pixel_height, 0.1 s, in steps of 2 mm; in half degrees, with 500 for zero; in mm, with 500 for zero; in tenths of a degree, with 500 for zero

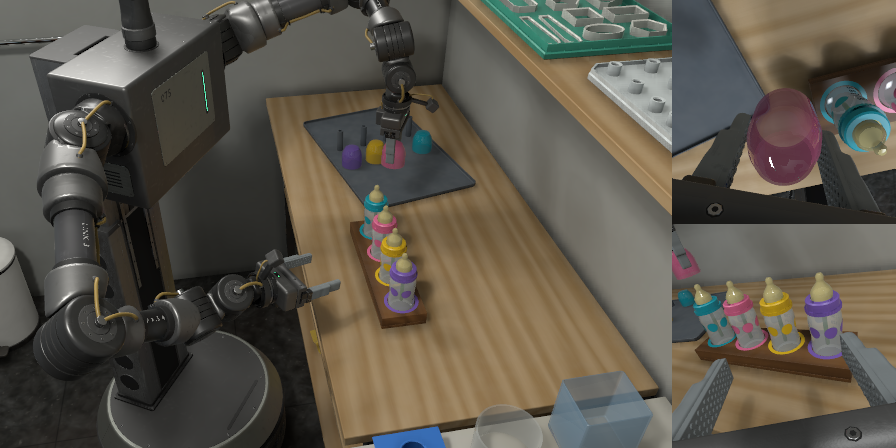R -28 889 1008, 79 20 58, 59 1 -80, 88. L 146 851 1411, 0 100 0, -30 0 -95, 54. Base. Camera 1855, 0 61 80, 100 -1 0

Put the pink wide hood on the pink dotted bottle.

R319271483 L391160507500501500498 B500500500
